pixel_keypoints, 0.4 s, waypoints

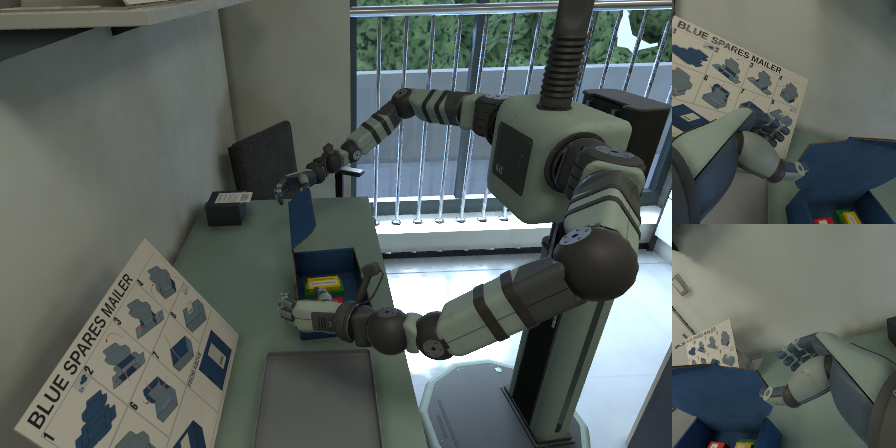R -119 -75 1173, -5 69 -72, -100 -1 6, 44, tips 12 11 104, 18 68 106, 4 68 105, -11 68 102. L -61 129 799, -28 -21 94, 95 -16 25, 44, tips 13 -11 105, 18 -68 105, 4 -68 105, -11 -68 102. Base. Camera 693, -2 -88 -48

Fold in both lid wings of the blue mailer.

R460417500465457500444457500t500501500i500500500m500500500r500500500 L477644500479598500446609500t500500500i500501500m500500500r501500500 B500500500
